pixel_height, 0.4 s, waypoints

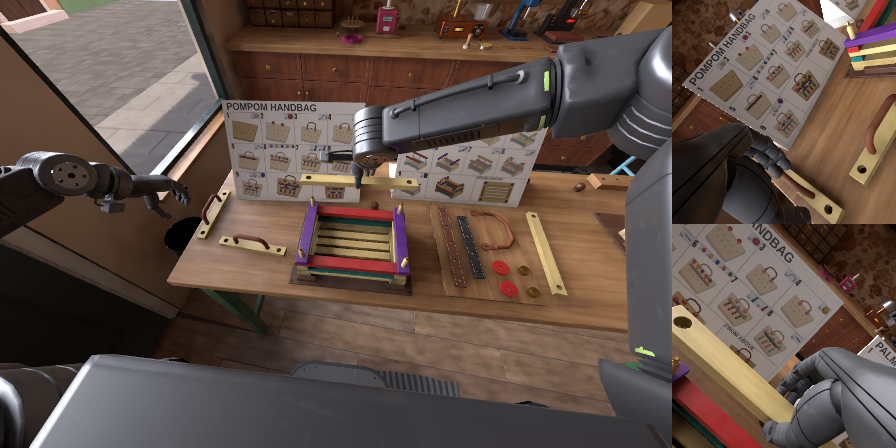R 54 371 412, 0 100 0, 5 0 100, 22, tips 12 23 104, 18 57 105, 3 58 105, -11 57 102, -23 55 92. L -391 420 363, 0 100 0, -49 0 -87, 38, tips 12 -14 105, 17 -65 105, 3 -65 105, -10 -64 102, -23 -67 92. Base. Camera 573, 0 80 60, 100 -1 0

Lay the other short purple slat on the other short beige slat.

R357179200500500500485t499510497i500495498m500498500r500498499l500500500 L177206152500500500499t500501500i500500500m500500500r500500500l500500500 B501499500
